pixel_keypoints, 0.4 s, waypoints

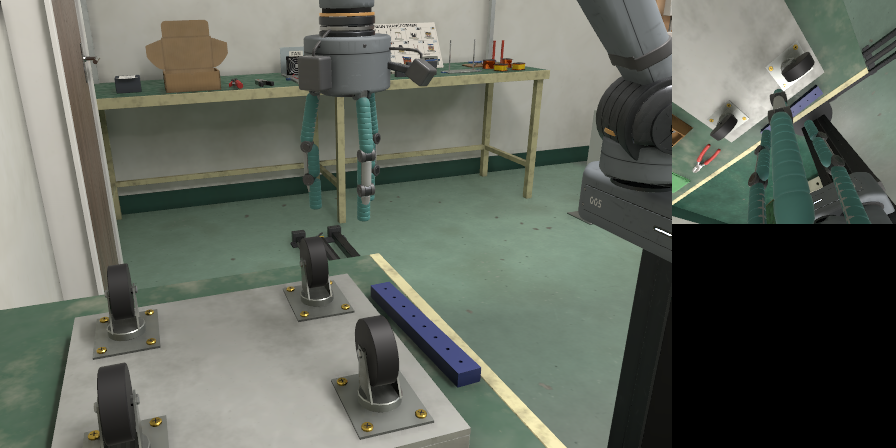R 17 -31 744, 2 93 36, -38 -33 86, 70. Base. Camera 1215, -2 -93 -36

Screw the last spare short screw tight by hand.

R510316499527474498499444498 B500500500
